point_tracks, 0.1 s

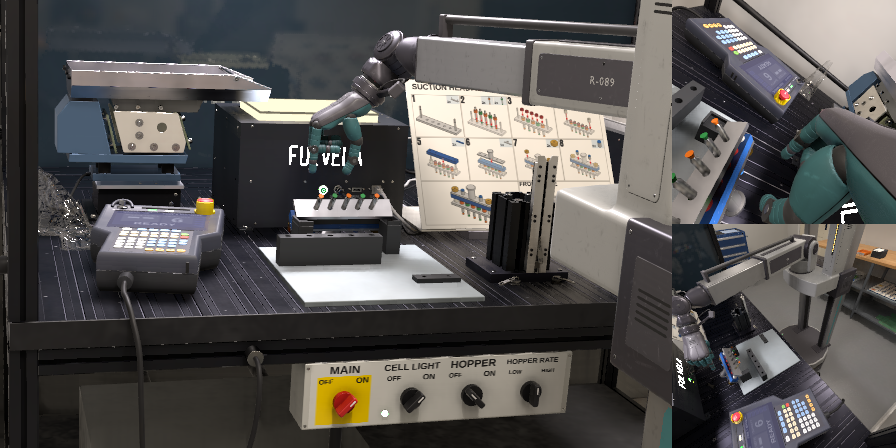R -10 -102 1986, -6 98 21, -99 -3 -15, 25, tips 15 18 122, 15 79 123, 6 36 87, -9 31 78, -19 32 70. Base. Camera 509, 6 -97 -23
0: (333.3, 98.0, 1.961)
1: (341.6, 166.1, 1.989)
2: (316.6, 165.1, 1.983)
3: (0.015, 0.018, 0.122)
4: (0.015, 0.079, 0.123)
5: (0.006, 0.036, 0.087)
6: (-0.009, 0.031, 0.078)
7: (-0.019, 0.032, 0.070)
base: (0.000, 0.000, 0.000)

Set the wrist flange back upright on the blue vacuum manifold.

0: (336.8, 102.1, 1.968)
1: (343.8, 169.7, 1.997)
2: (322.1, 169.4, 1.987)
3: (0.015, 0.020, 0.121)
4: (0.015, 0.073, 0.122)
5: (0.006, 0.036, 0.086)
6: (-0.009, 0.031, 0.077)
7: (-0.018, 0.032, 0.071)
